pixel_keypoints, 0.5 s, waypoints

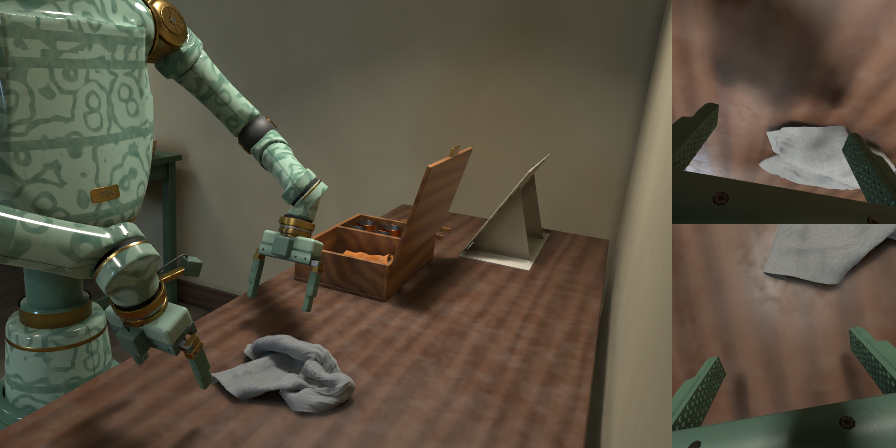R -238 207 837, 12 78 61, 89 18 -41, 110. L -107 140 1093, -22 97 -10, 90 16 -41, 110. Base. Camera 516, 7 -96 -28

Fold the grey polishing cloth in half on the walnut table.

R310625500303692499371731499 L456517496471620499414599496 B500500500
